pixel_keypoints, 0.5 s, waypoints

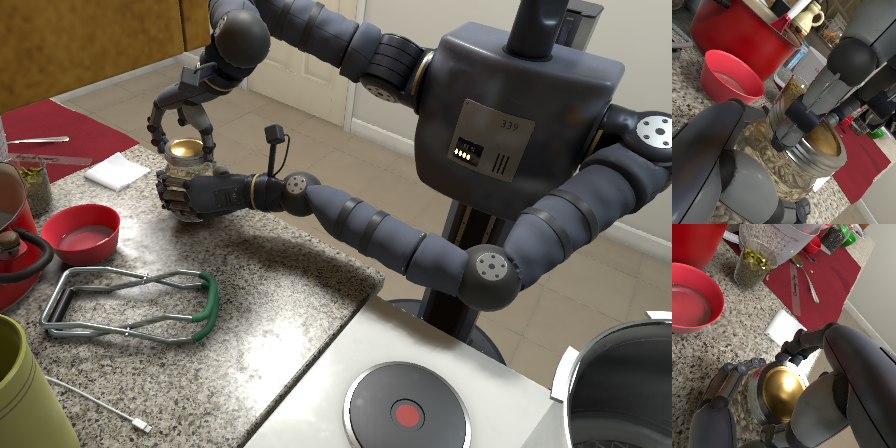R -246 -121 780, -10 77 64, -93 -30 22, 64, tips 10 7 124, 25 84 125, 8 88 125, -10 43 56, -22 42 51. L -265 -91 834, -67 -36 65, 74 -37 56, 60, tips 14 -8 123, 22 -85 125, 4 -82 125, -12 -86 121, -28 -96 107. Camera 559, 9 -76 -64

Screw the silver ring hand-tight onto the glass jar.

R341282503367396505332378503t520533495i495486499m496482497r500499500l501499500 L384454499368411499325436494t500502500i500498500m500498500r500498500l500499500
